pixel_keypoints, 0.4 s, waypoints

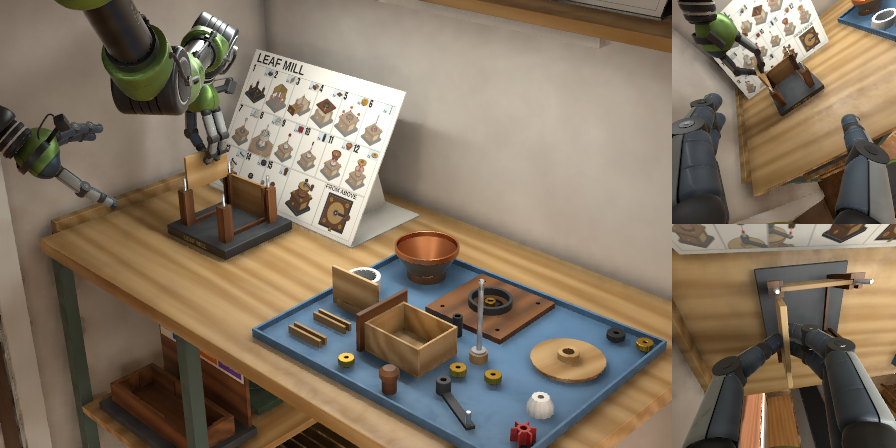R -242 -132 1968, 12 93 35, 72 16 -68, 0, tips 0 -8 145, 12 9 147, -12 8 147. L -399 -98 1755, 70 15 70, 30 82 -48, 126, tips 0 75 145, 12 -74 147, -12 -74 147. Base. Camera 880, -3 -90 -44

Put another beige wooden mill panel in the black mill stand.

R363311503t500525485i500475486m500475486 L201391500i500500500m500500500 B500500500
